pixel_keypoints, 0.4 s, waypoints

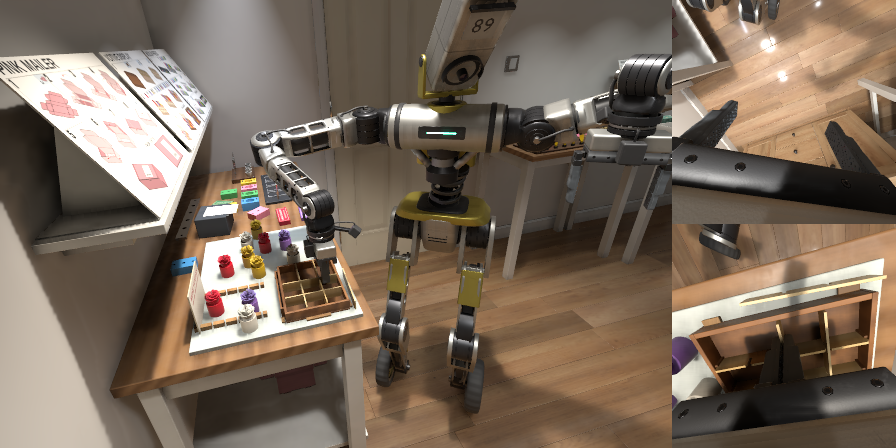R -28 139 929, 6 88 47, 24 44 -87, 2. L 499 -47 650, 7 88 46, 92 12 -37, 110. Base. Camera 597, -7 -88 -46

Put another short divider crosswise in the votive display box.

R485522504489579500489583507 L790363500
